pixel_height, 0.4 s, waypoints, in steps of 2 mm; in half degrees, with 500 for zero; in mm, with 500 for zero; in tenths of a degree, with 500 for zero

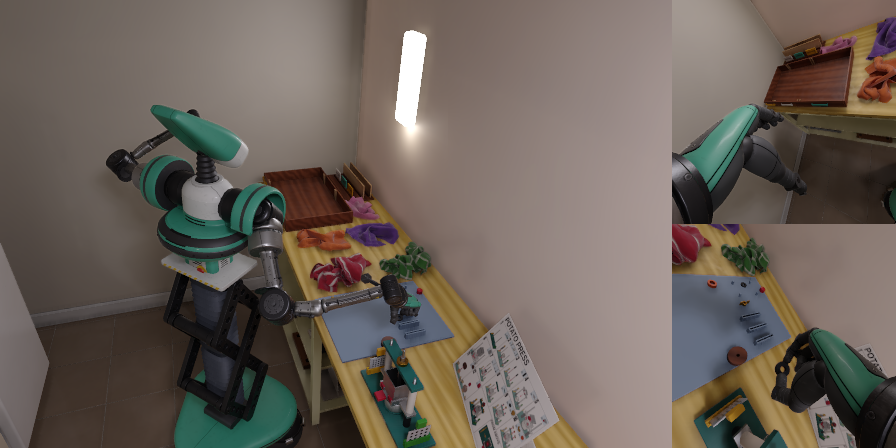R 247 1015 1098, 0 100 0, 65 0 76, 9, tips 18 30 107, 18 63 108, 6 45 64, -10 42 57, -22 41 52. L -469 794 1834, 0 100 0, -50 0 -87, 96, tips 15 12 123, 21 -106 124, 4 -106 125, -13 -107 122, -28 -104 102. Base. Camera 2044, 2 52 86, 100 -4 0

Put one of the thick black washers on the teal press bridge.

R394328532500501500496t499502498i500496498m500500500r500499500l501499500 L219156625500500500500 B500500500
